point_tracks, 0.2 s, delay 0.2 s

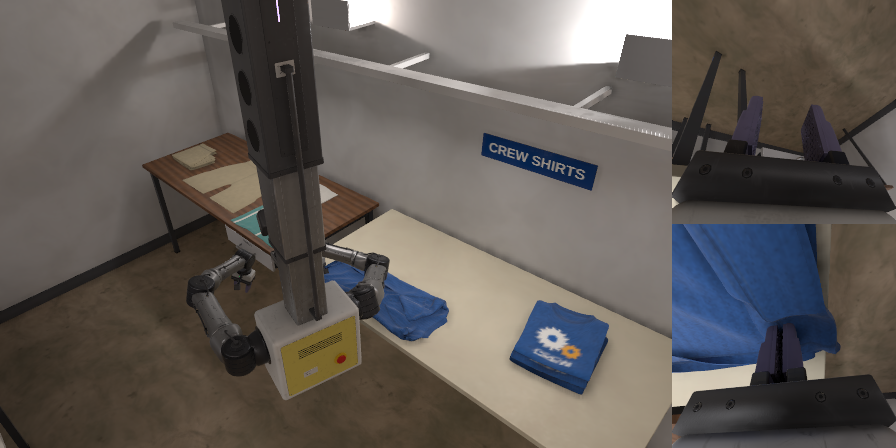R -95 249 2358, 7 83 56, -73 42 -54, 4. L -429 287 2259, -16 77 61, -94 -31 15, 44. Base. Camera 1529, -7 -83 -55
0: (312.9, 255.1, 2.291)
1: (317.0, 273.8, 2.365)
2: (313.3, 276.1, 2.352)
10: (242.9, 266.5, 2.186)
11: (235.4, 283.0, 2.264)
12: (248.0, 287.6, 2.254)
base: (0.000, 0.000, 0.000)

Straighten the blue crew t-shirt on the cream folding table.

0: (312.5, 255.0, 2.289)
1: (316.7, 273.6, 2.362)
2: (312.8, 276.1, 2.349)
10: (242.9, 266.5, 2.186)
11: (235.3, 283.0, 2.264)
12: (248.0, 287.6, 2.254)
